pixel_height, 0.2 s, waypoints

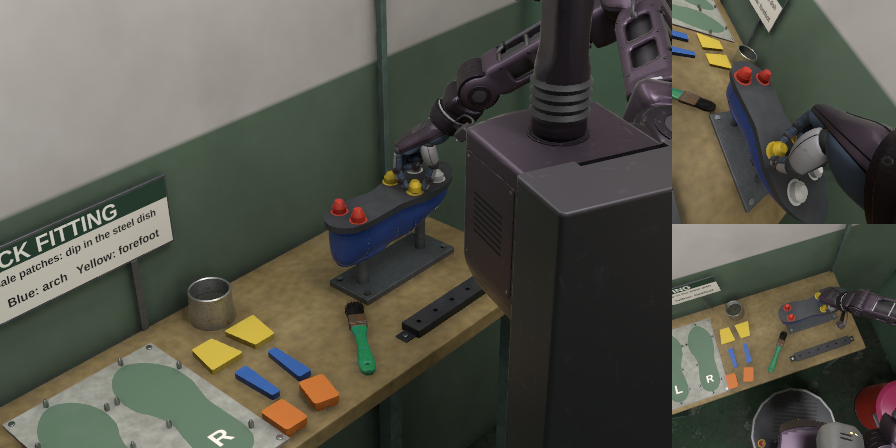R 90 798 1481, 0 100 0, -96 0 27, 9, tips 12 25 104, 13 54 105, 6 37 57, -8 34 51, -18 34 46. Base. Camera 959, -2 50 86, 100 5 0

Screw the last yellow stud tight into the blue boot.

R414184160499535500491t502511497i501490497m500500498r500500498l500500498 B500500500
